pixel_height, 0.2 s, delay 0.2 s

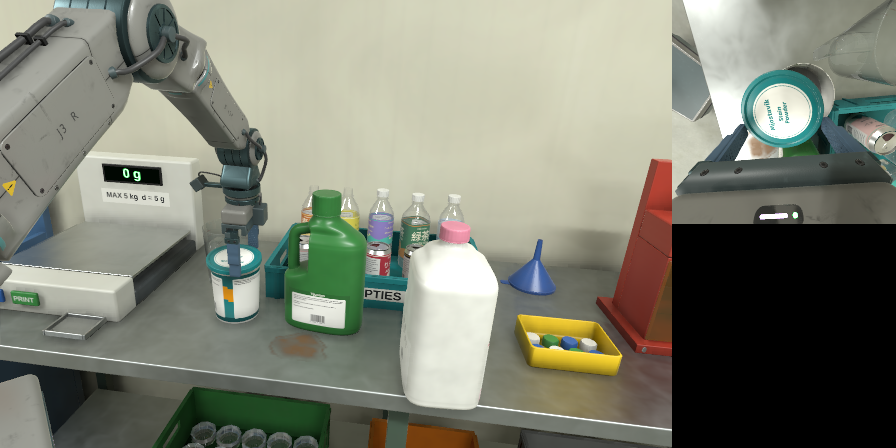R -169 373 831, -1 100 9, 12 -9 99, 106. Camera 527, 1 34 94, 100 -4 0

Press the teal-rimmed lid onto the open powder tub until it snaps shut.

R244254143501500500490
